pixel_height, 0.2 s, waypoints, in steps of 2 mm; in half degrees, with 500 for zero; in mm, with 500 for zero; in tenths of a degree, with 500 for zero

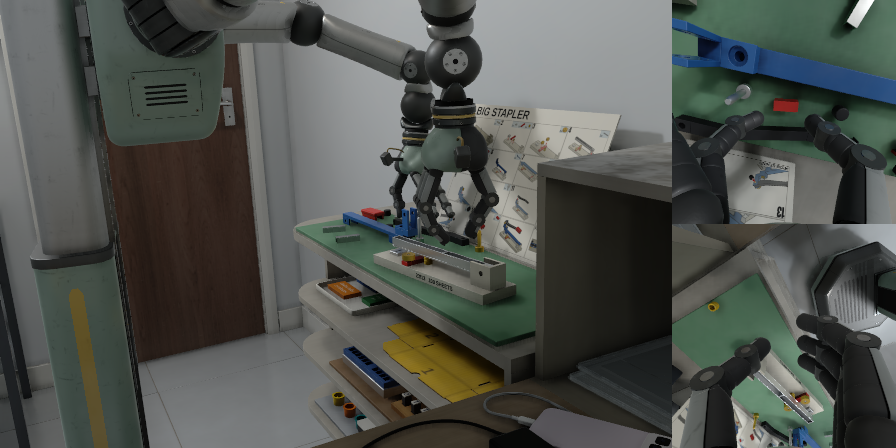R 155 260 934, -1 100 0, -100 -1 -3, 26, tips 0 -23 145, 23 21 147, 0 21 147, -23 21 147. L 140 359 1443, -13 98 -12, -58 2 82, 40, tips 0 30 144, 23 -103 129, 0 -28 146, -23 -102 129. Base. Camera 1203, -2 25 97, 100 6 0

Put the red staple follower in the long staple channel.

R455227472500498500499t500500500i500500500m500500500r500500500 L408213420500500500501t500500500i500500500m500500500r500500500 B499499500
